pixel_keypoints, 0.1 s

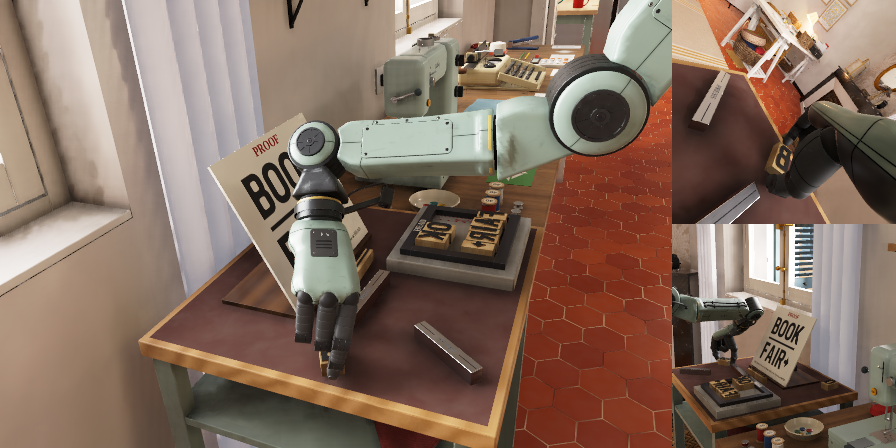R -6 161 718, -7 94 33, 10 34 -94, 37, tips 20 18 148, 19 94 150, 8 53 89, -13 49 80. Base. Camera 484, -6 -90 -44

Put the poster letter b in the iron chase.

R501559501493669498497702504t499503500i500496500m500500500r500500499 B500500500
